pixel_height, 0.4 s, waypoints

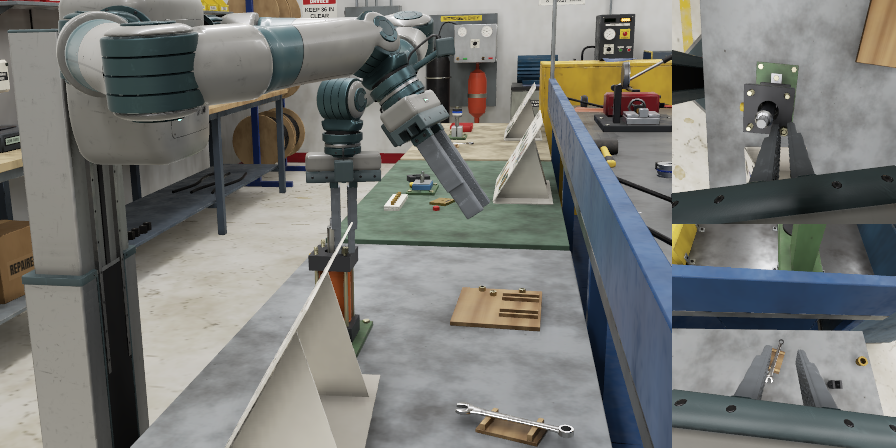R 180 229 1063, 54 82 -21, -36 0 -93, 38. L 6 370 1387, 0 100 -1, 100 0 2, 12. Base. Camera 561, -1 23 97, 100 3 0

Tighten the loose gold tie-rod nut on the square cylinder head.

R473202332500500500500 L343244192500543500488 B500500500
